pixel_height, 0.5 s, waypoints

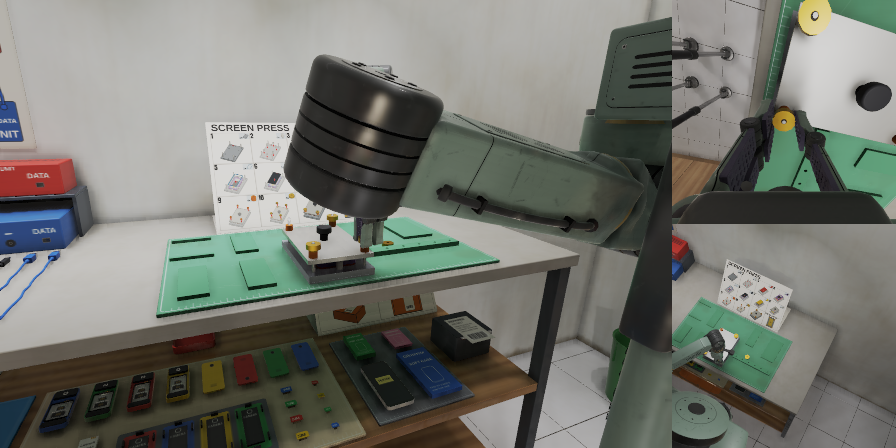R 55 201 629, 1 100 0, -58 0 82, 23. Base. Camera 284, 0 28 96, 100 -1 0

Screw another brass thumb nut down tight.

R364232084500622500489 B500500500
